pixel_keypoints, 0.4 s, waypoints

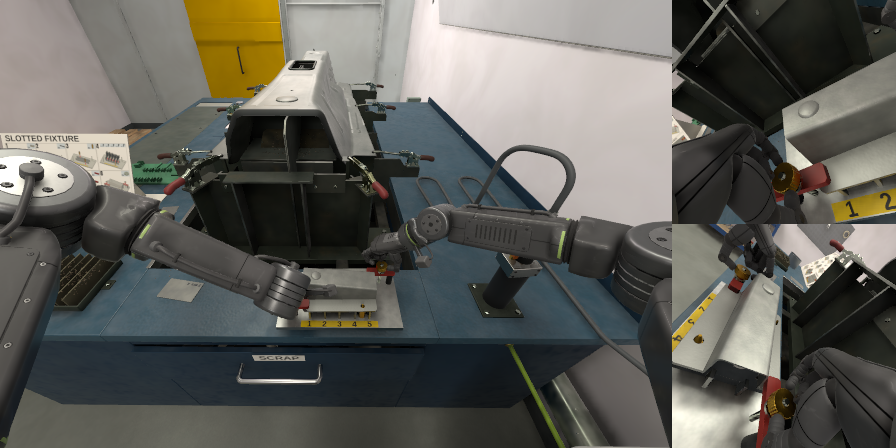R 113 111 647, 0 76 65, -91 -27 31, 18, tips 14 18 90, 14 61 91, 6 37 62, -8 33 55, -18 33 50. L -100 174 574, 0 76 65, 33 61 -72, 18, tips 14 -18 91, 14 -61 92, 5 -37 62, -9 -34 55, -18 -33 50. Base. Head 0 40. Camera 1327, 0 -76 -65

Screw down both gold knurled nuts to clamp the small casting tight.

R549511501548567502537561499t500499500i500493500m500500499r500500500l500500500 L448562499457623504453606495t500495500i500506500m500500500r500499499l500500500 B500500500 E501500
